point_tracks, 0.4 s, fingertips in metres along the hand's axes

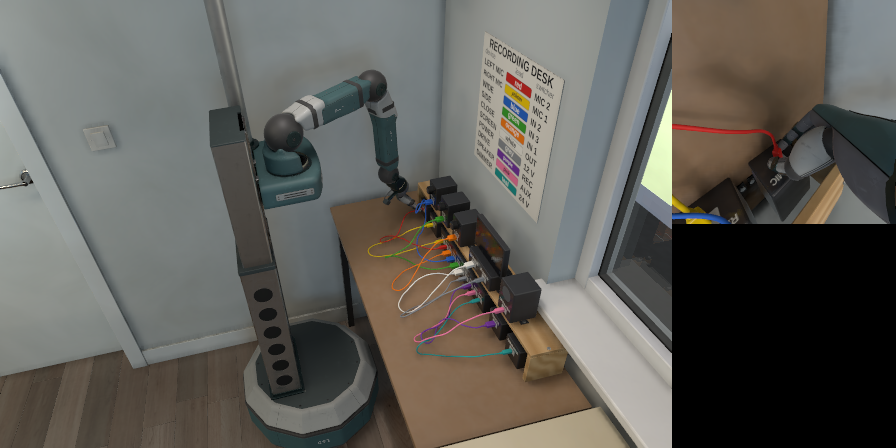R 323 -60 1981, 77 61 20, -16 -12 98, 7, tips 16 32 124, 15 63 126, 7 45 65. Base. Camera 1219, -9 -79 -60
0: (394.3, 188.8, 1.957)
1: (418.2, 208.0, 1.967)
2: (416.0, 207.4, 1.994)
3 thumb: (0.016, 0.032, 0.124)
4 index: (0.015, 0.063, 0.126)
5 middle: (0.007, 0.045, 0.065)
base: (0.000, 0.000, 0.000)

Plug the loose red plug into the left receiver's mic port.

0: (390.2, 182.5, 1.938)
1: (414.4, 201.8, 1.949)
2: (412.2, 201.2, 1.976)
5 middle: (0.006, 0.044, 0.073)
